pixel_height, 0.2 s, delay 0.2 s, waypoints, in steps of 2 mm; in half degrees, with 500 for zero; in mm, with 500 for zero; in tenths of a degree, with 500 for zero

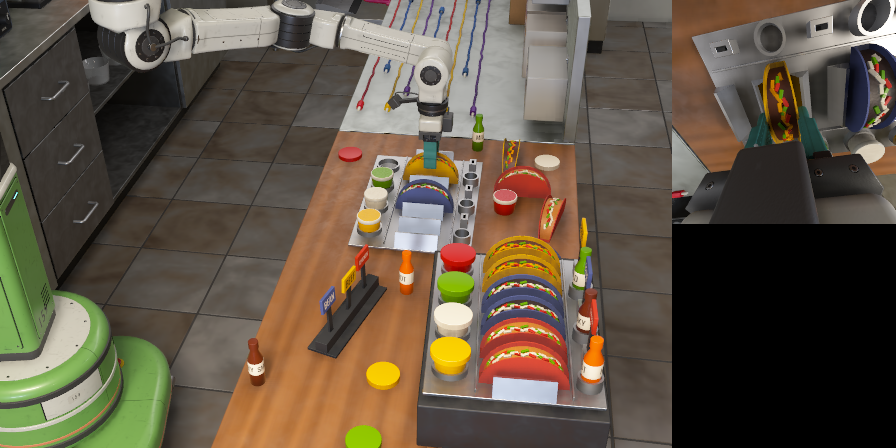R 176 1026 1730, 0 100 1, -20 1 -98, 37. Base. Camera 1917, -2 57 82, 100 4 0

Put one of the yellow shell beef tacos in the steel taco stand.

R430159443500499500499
